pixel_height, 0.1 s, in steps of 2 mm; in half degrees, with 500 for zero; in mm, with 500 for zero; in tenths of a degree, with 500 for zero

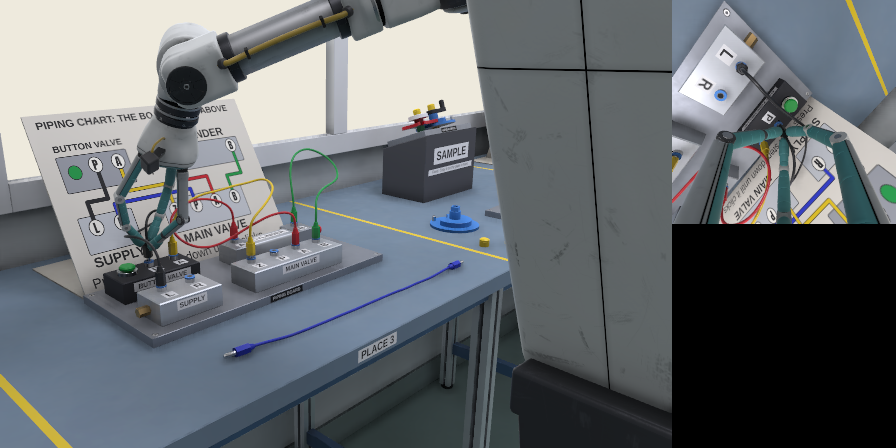R -283 296 890, -32 92 21, -77 -39 51, 8, tips 0 -10 200, 9 5 200, -9 5 200. Base. Camera 1187, 0 29 96, 100 -1 0

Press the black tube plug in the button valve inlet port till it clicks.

R147239445500500500492t500501499i495497499m501499499 B500500500
